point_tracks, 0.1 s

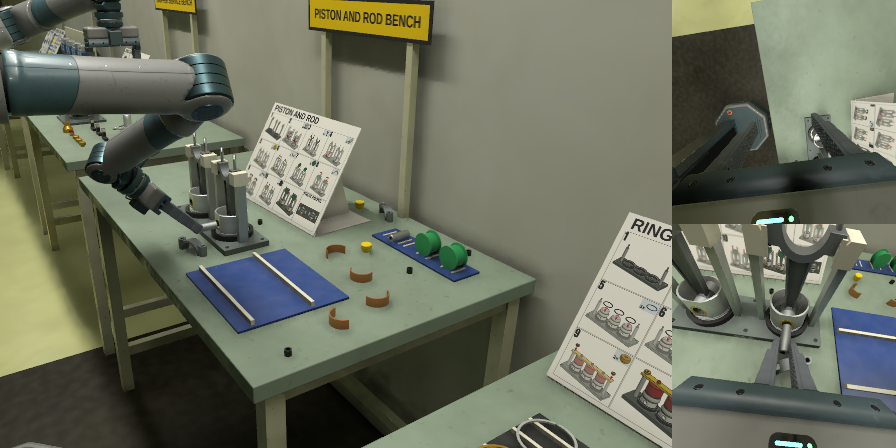R -343 4 1411, 57 52 64, 56 33 -76, 19. L -584 -356 1570, -1 93 38, 82 -20 53, 100. Base. Camera 604, 1 -92 -38
0: (154.7, 197.5, 1.335)
1: (190.0, 221.9, 1.426)
2: (196.0, 227.1, 1.396)
10: (111.9, 44.1, 1.525)
11: (140.0, 88.7, 1.602)
12: (94.6, 92.5, 1.539)
base: (0.000, 0.000, 0.000)

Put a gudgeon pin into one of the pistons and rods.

0: (157.8, 196.9, 1.339)
1: (194.2, 222.4, 1.423)
2: (197.3, 225.1, 1.408)
